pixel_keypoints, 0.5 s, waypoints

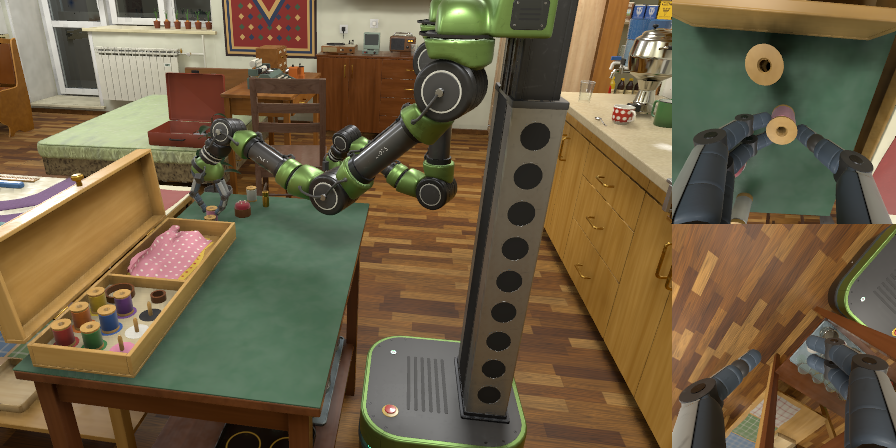R -7 -102 1808, -2 91 42, 56 36 -75, 50, tips 0 -34 146, 12 32 147, -12 33 147. L -357 -47 1447, -1 91 42, -99 -8 15, 23, tips 0 20 145, 12 -22 147, -12 -18 147. Base. Camera 1371, 1 -91 -42

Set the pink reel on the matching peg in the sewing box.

R498408500491450502503461498t500500500i500500500m500500500 L370394487369455487379456488t500492497i500508498m500505499 B500500500
